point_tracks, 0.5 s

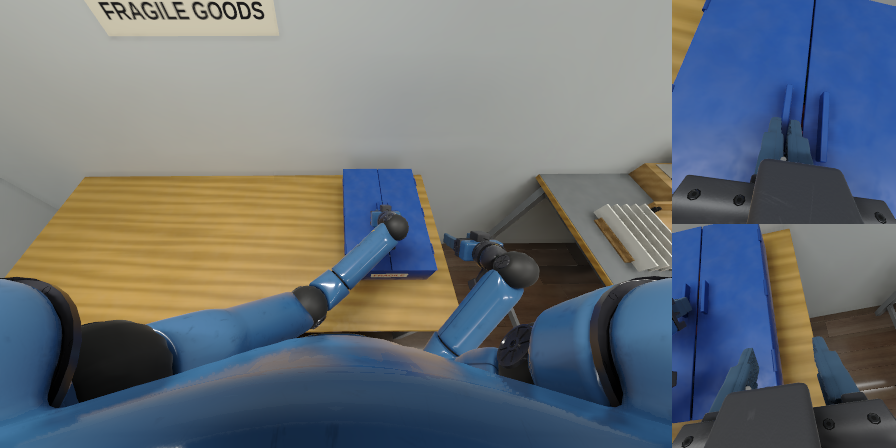R 374 44 684, 0 -23 97, 100 -1 -1, 60. L 166 -39 855, -1 -22 98, 100 0 1, 8. Base. Head 0 58. Camera 830, 0 -53 -85
0: (482.6, 251.3, 0.567)
1: (444.5, 237.6, 0.684)
2: (470.6, 237.5, 0.684)
10: (385.8, 219.1, 0.738)
11: (382.2, 212.7, 0.855)
12: (374.9, 212.7, 0.855)
base: (0.000, 0.000, 0.000)
head: (-0.001, 1.011)

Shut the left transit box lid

0: (482.7, 251.3, 0.567)
1: (444.5, 237.6, 0.684)
2: (470.6, 237.4, 0.684)
10: (385.4, 220.4, 0.743)
11: (383.7, 213.9, 0.861)
12: (372.6, 213.9, 0.860)
